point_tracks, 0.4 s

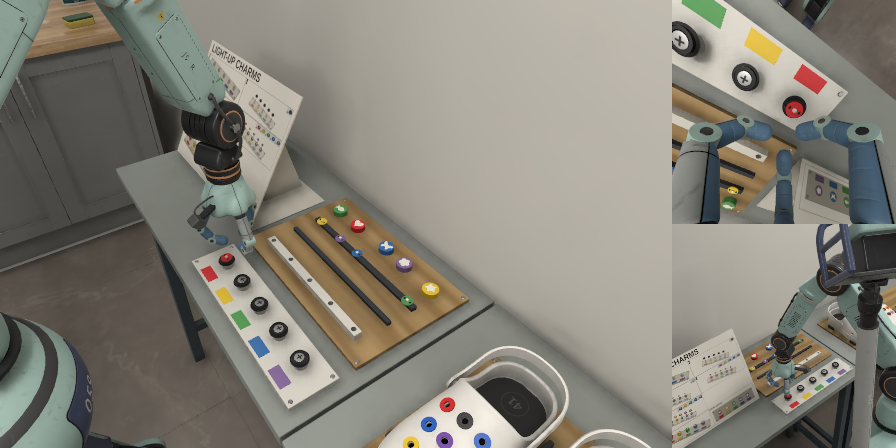R -187 35 910, 2 78 62, -60 -49 63, 30, tips 0 -23 132, 20 11 132, -20 12 133. Base. Camera 640, -2 -78 -63
0: (225.9, 189.2, 0.835)
1: (242.2, 248.4, 0.895)
2: (229.9, 234.8, 0.926)
3: (0.000, -0.023, 0.132)
4: (0.020, 0.011, 0.132)
5: (-0.020, 0.012, 0.133)
base: (0.000, 0.000, 0.000)

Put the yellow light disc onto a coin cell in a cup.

0: (273.4, 172.2, 0.875)
1: (285.4, 230.1, 0.934)
2: (272.6, 217.5, 0.966)
5: (-0.020, 0.011, 0.133)
